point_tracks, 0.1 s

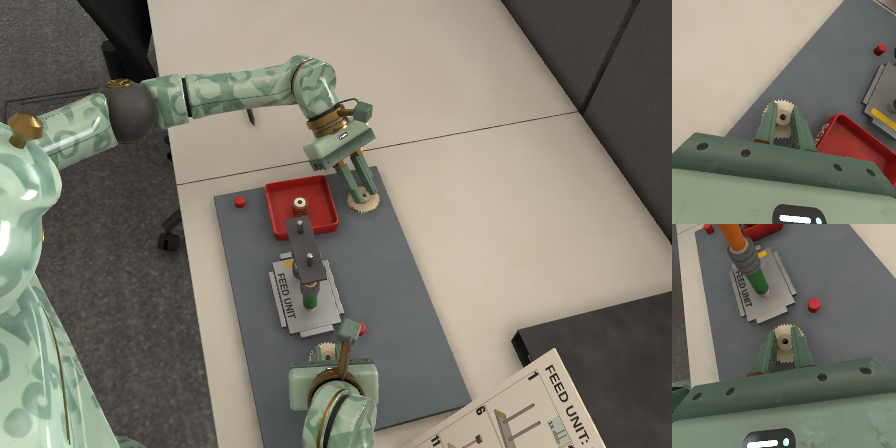R -11 188 886, -8 -17 98, 100 -4 7, 20. L 48 -55 1062, 45 85 28, -75 53 -40, 19. Camera 866, 3 -58 -81
0: (333.6, 390.5, 0.768)
1: (313.3, 354.9, 0.884)
2: (341.3, 353.3, 0.887)
10: (331.7, 129.2, 1.029)
11: (354.6, 197.1, 1.054)
12: (371.4, 185.5, 1.070)

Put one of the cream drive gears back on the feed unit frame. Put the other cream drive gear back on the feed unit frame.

0: (333.3, 390.9, 0.767)
1: (320.3, 354.7, 0.884)
2: (334.2, 353.9, 0.886)
10: (332.0, 128.1, 1.027)
11: (359.1, 193.2, 1.056)
12: (367.6, 187.4, 1.064)
